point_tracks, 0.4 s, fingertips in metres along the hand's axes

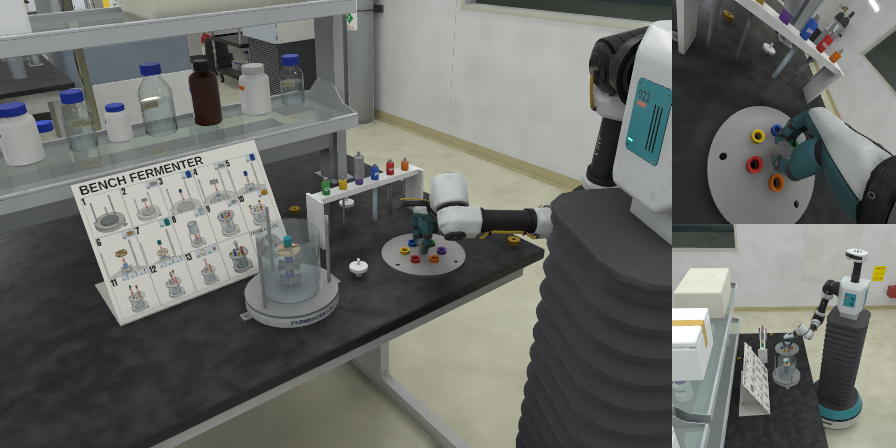R 208 47 1359, 2 85 53, -14 -52 84, 17, tips 15 29 124, 24 60 125, 6 62 125, -10 40 66, -22 39 59. Base. Camera 710, -4 -89 -46
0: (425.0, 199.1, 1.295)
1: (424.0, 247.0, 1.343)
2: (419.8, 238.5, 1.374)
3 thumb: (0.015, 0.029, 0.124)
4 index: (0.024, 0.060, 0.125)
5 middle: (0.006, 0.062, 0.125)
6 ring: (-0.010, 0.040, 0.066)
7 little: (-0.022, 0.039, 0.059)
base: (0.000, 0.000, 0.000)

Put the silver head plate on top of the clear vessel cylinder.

0: (424.6, 189.6, 1.284)
1: (422.8, 236.4, 1.339)
2: (420.3, 231.9, 1.356)
3 thumb: (0.017, 0.051, 0.117)
4 index: (0.022, 0.049, 0.122)
5 middle: (0.006, 0.051, 0.121)
6 ring: (-0.010, 0.040, 0.061)
7 little: (-0.020, 0.039, 0.056)
